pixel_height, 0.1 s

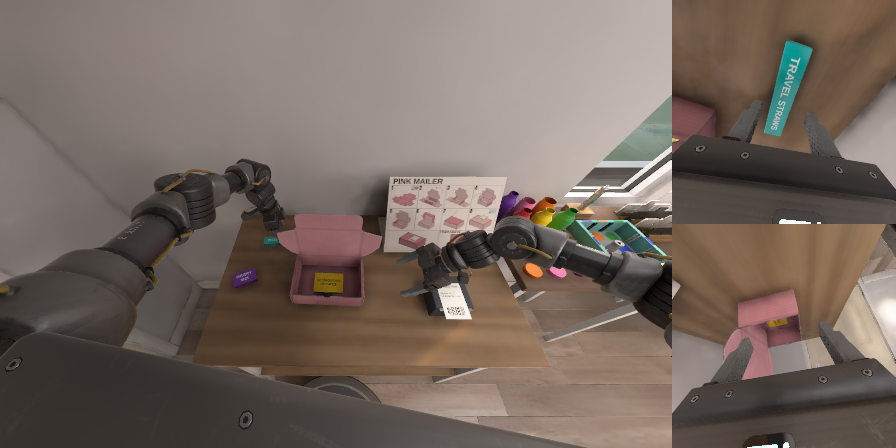R 198 602 306, -67 74 3, -5 0 -100, 91. L -222 700 556, 12 99 1, -12 0 99, 59. Base. Camera 770, 0 76 65, 100 0 0

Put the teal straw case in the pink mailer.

R402276168500500500500 L279230069 B500500500
